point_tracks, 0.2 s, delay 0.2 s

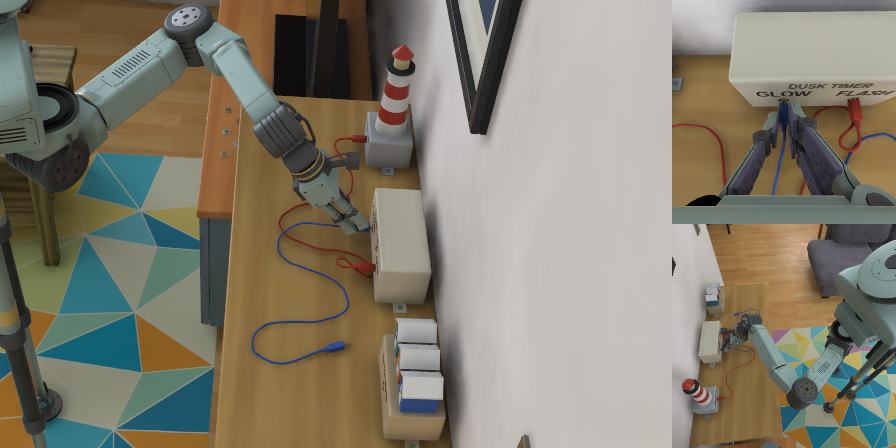R 33 -8 1741, 51 59 62, 1 72 -69, 12. Base. Camera 1287, 9 -69 -71
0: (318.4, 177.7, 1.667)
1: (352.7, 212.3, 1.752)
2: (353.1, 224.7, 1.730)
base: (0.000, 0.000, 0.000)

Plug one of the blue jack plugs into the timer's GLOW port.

0: (322.7, 178.5, 1.669)
1: (357.5, 214.9, 1.749)
2: (357.9, 222.7, 1.736)
